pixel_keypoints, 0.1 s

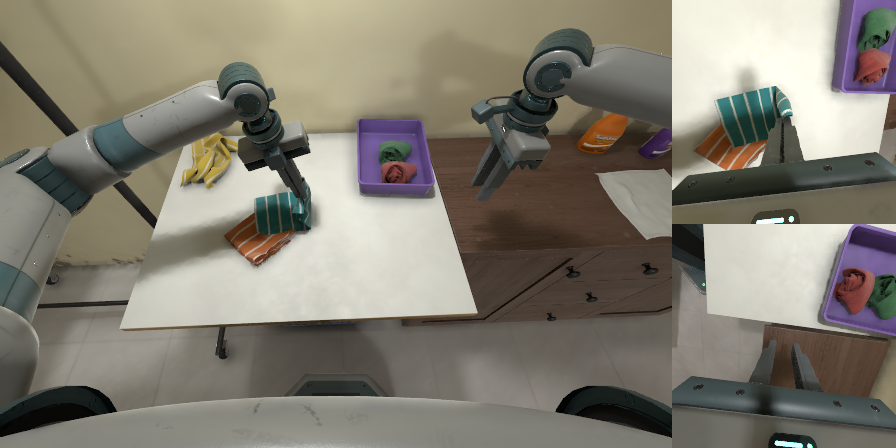R 307 -76 625, 0 56 83, -3 -83 56, 29. L -85 -78 686, 24 51 83, 96 -26 -12, 3. Base. Head 0 56. Camera 1445, 0 -56 -83

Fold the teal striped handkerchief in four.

L440394500467446499456451501 B500500500 E501499
